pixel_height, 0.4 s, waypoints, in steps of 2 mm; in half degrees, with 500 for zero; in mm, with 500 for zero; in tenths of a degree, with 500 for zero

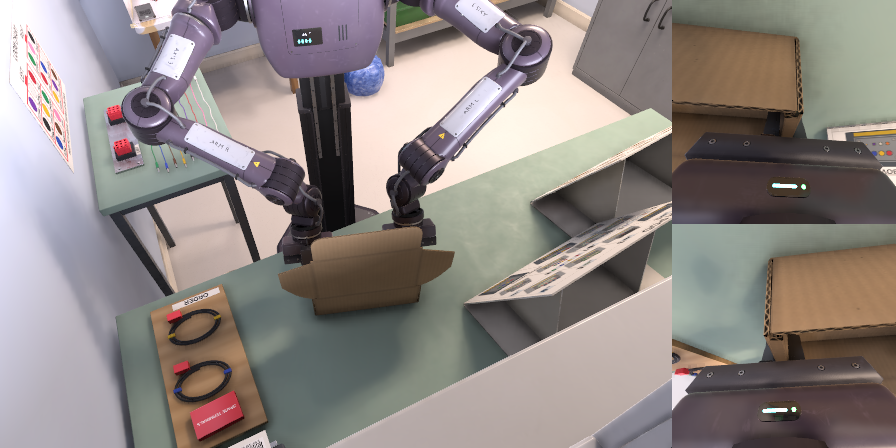R -104 889 544, 5 88 -47, 99 0 11, 9. L 119 890 571, 6 88 -46, 99 0 12, 9. Base. Camera 1764, -5 78 63, 100 6 0

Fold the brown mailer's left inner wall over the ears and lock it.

R313284437500500500496 L410271437500500500498
